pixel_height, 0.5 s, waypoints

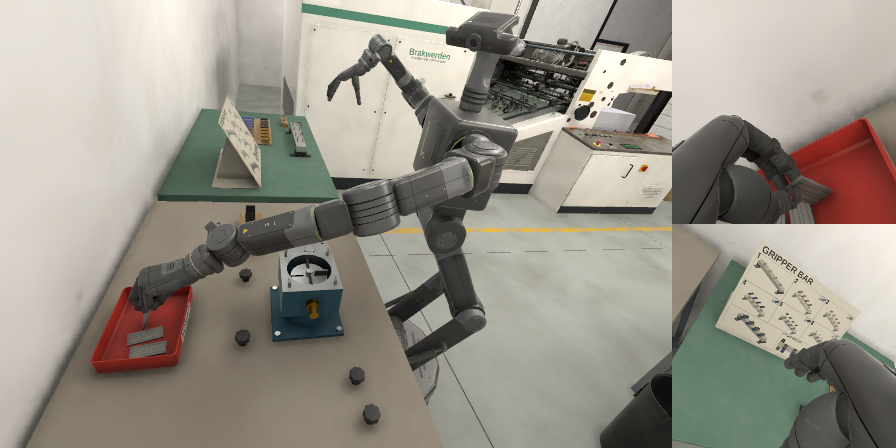R 70 275 1329, 0 100 0, -100 0 2, 96, tips 15 -12 123, 21 106 124, 4 106 125, -13 107 122, -28 104 102. L -328 571 485, -34 93 -14, 86 37 36, 1, tips 15 -39 125, 24 -55 125, 6 -54 126, -10 -43 56, -22 -42 51. Base. Camera 641, 7 54 84, 99 -13 0

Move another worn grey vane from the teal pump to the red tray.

R343099365500500500500 L149304070500500500512t500507500i500493500m500491500r500501501l500501501 B499499500
